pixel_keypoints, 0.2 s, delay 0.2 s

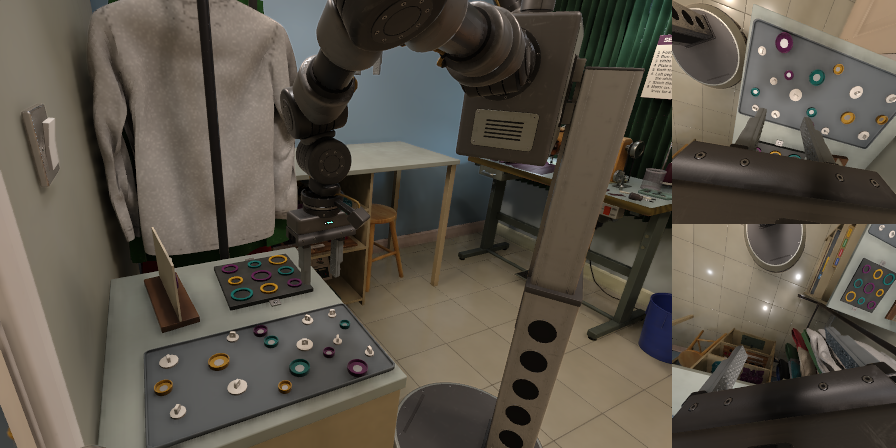R 88 -430 1087, -3 92 38, -52 31 -80, 110. L -27 88 696, -3 92 38, -86 17 -48, 49. Base. Camera 504, 3 -92 -38

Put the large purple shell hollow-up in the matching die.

R533198500 L499513483479613486513599482 B500500500
